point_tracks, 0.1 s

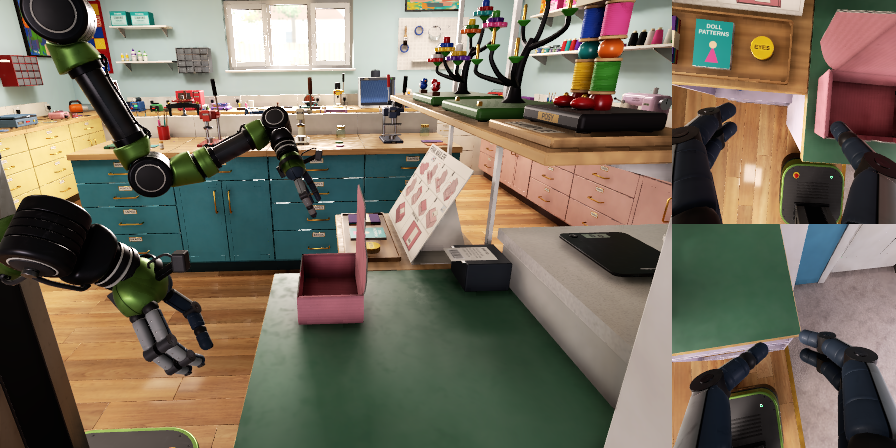R -195 176 569, 57 80 17, -6 25 -97, 34, tips 0 -26 145, 12 25 146, -12 25 146. L -62 -53 1109, 42 84 33, 2 36 -93, 105, tips 0 62 146, 12 -60 147, -12 -60 147. Base. Camera 514, -1 -94 -35
0: (138.5, 282.5, 0.548)
1: (202.3, 339.3, 0.595)
2: (187.3, 360.6, 0.544)
3: (0.000, -0.026, 0.145)
4: (0.012, 0.025, 0.146)
5: (-0.012, 0.025, 0.146)
10: (291.6, 163.9, 1.069)
11: (311.3, 210.9, 1.050)
12: (312.6, 196.5, 1.167)
13: (0.000, 0.062, 0.146)
14: (0.012, -0.060, 0.147)
15: (-0.012, -0.060, 0.147)
base: (0.000, 0.000, 0.000)

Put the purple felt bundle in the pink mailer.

0: (141.0, 280.3, 0.553)
1: (204.0, 337.0, 0.600)
2: (189.2, 357.9, 0.547)
10: (292.5, 164.1, 1.075)
11: (312.0, 210.9, 1.056)
12: (313.2, 196.8, 1.173)
13: (0.000, 0.061, 0.146)
base: (0.021, 0.039, 0.000)
